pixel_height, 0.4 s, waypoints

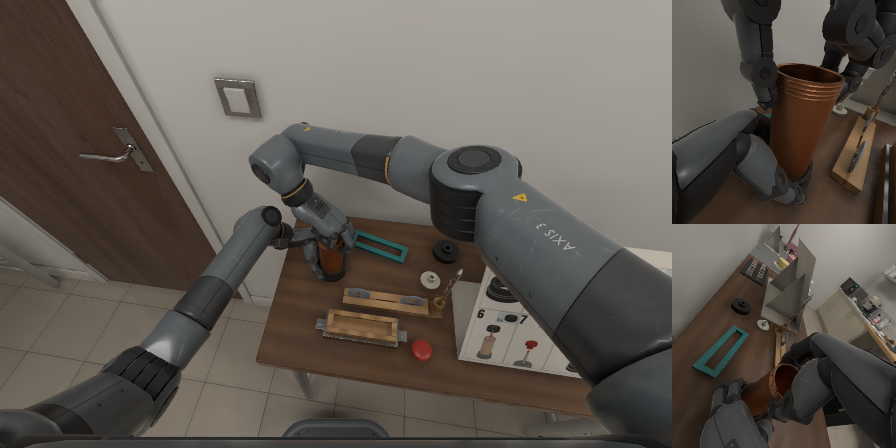R -11 559 384, 1 100 0, 87 -1 -50, 47, tips 17 15 123, 26 77 125, 6 79 124, -13 40 60. L -9 675 391, 51 74 -43, -65 1 -76, 63, tips 17 -1 124, 26 -79 125, 6 -83 125, -14 -43 56. Base. Head 0 53. Camera 698, 0 79 61, 100 0 0

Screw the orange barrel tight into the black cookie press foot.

R329240138501605499486t502521496i499488498m500488497r500501498 L331262022500500500485t500479500i500510499m500509499r500500500 B500500500
